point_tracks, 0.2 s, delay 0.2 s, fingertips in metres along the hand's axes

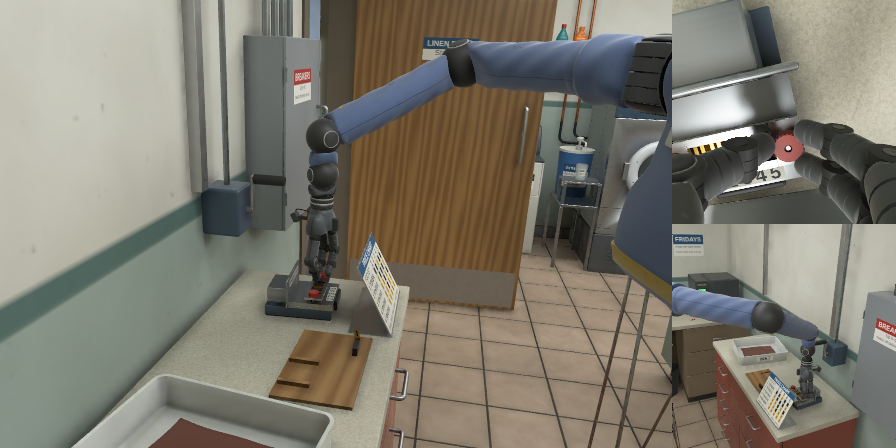R -43 125 1461, -4 95 30, 41 -26 87, 15, tips 0 -19 177, 15 17 178, -15 20 178. Camera 650, 3 -95 -30
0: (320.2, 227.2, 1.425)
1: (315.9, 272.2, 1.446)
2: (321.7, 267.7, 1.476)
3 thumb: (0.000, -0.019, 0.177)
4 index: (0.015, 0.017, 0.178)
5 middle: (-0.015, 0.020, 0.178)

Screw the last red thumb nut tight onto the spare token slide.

0: (320.1, 227.0, 1.426)
1: (315.0, 270.1, 1.459)
2: (322.2, 269.4, 1.465)
3 thumb: (0.000, -0.006, 0.172)
4 index: (0.015, 0.011, 0.175)
5 middle: (-0.015, 0.011, 0.175)
